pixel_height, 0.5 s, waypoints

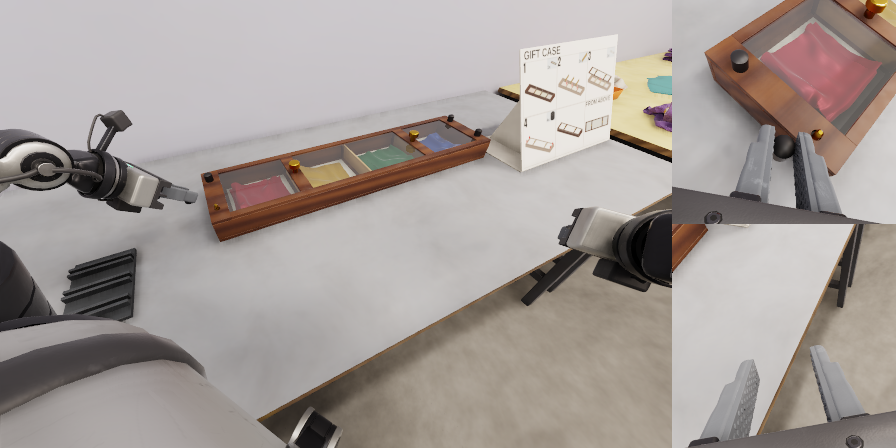R 354 277 245, 37 66 65, 87 0 -50, 42. L -289 318 400, 35 72 60, 86 0 -51, 17. Base. Head 30 45. Camera 418, 0 71 71, 100 0 0

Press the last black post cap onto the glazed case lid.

R589239141 L198197100500510500492 B500500500
